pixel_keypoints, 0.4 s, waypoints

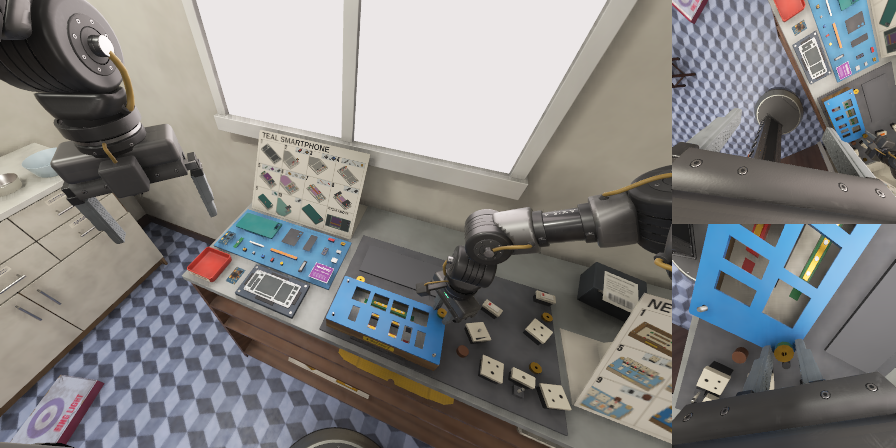R 274 229 693, 0 69 72, -33 -68 65, 31. L -239 -7 377, 0 69 72, 90 -31 29, 110. Base. Camera 1535, 0 -69 -72

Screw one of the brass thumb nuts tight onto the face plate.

R619595500608639509601622491 L279375499
